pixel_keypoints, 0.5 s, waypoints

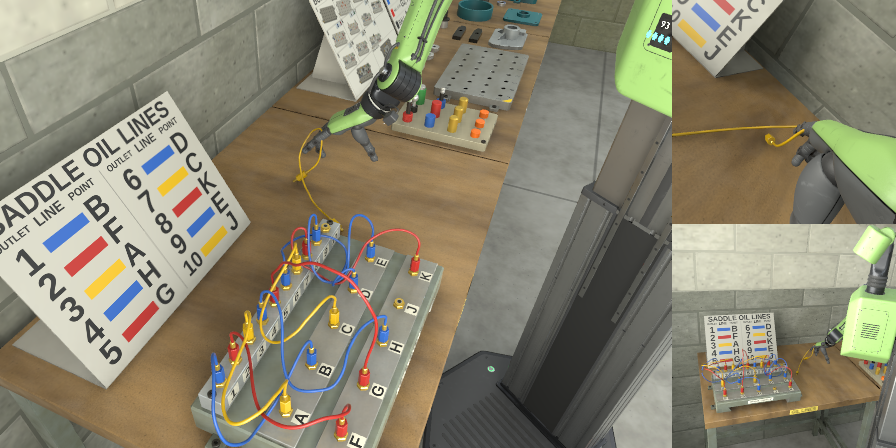R 18 -147 1160, -1 73 69, -97 -16 16, 96, tips 0 -18 118, 25 135 106, 4 99 126, -13 113 120. Base. Camera 706, 3 -76 -65

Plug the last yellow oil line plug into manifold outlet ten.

R526320469547394479500379482t500500500i500500499m500500500r500501499 B500500500
